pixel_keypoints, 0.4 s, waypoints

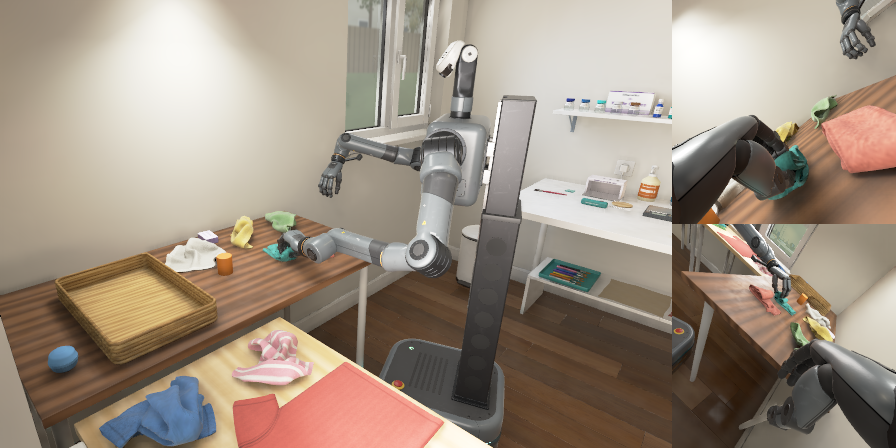R -13 -140 1864, -2 94 35, -56 28 -78, 40, tips 17 18 124, 26 76 124, 6 75 125, -15 75 121. L -158 95 1443, -39 56 73, 47 80 -36, 10, tips 17 -35 123, 25 -61 125, 6 -61 125, -13 -56 121. Base. Camera 1378, 2 -93 -36

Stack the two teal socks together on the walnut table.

R496412500500450500492454500t500500500i500500500m500500500r500500500 L463502504454539500452532499t501489497i499508498m500504498r500502500 B500500500
